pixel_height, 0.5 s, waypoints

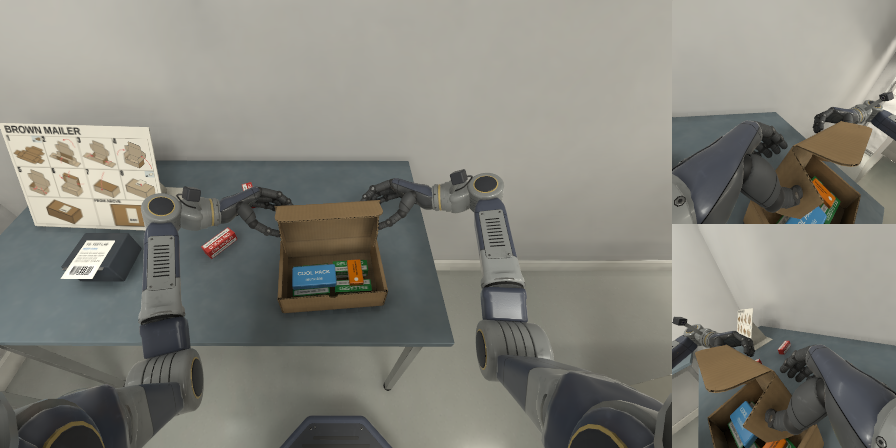R 88 498 448, -78 52 -36, -49 -13 86, 57, tips 17 11 124, 22 83 126, 4 83 125, -12 83 122, -27 85 109. L -123 498 430, 83 52 -21, -33 14 -93, 58, tips 16 -11 124, 21 -83 125, 4 -83 125, -13 -84 122, -27 -86 109. Base. Head 0 50. Camera 691, 0 77 64, 100 0 0

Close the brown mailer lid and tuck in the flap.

R374228175533500503499t500500501i500500500m500500500r500500500l500500500 L282235174533499503499t500500500i500500500m500499500r500500500l500500500 B500500500
